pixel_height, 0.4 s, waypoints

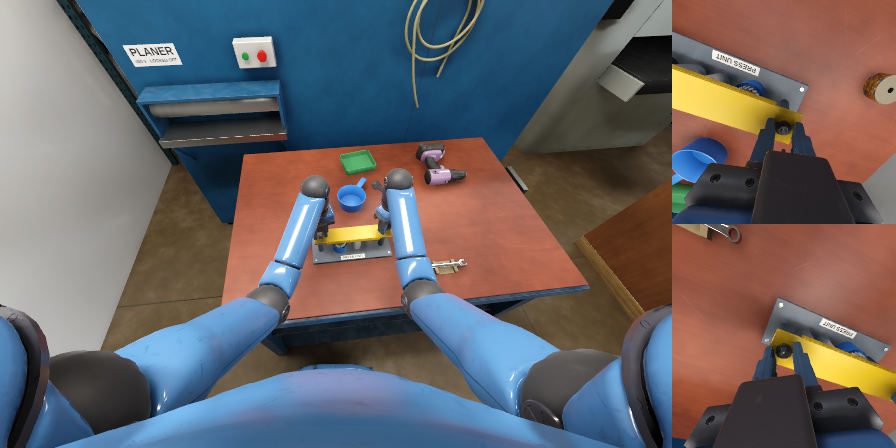R 173 719 487, 0 100 -1, -77 0 -64, 26. L -55 719 460, 0 100 0, -96 0 -29, 26. Base. Head 0 55. Camera 845, 0 82 57, 100 0 0

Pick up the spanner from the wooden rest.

R386224143500491500500 L317231143500492500500 B500500500
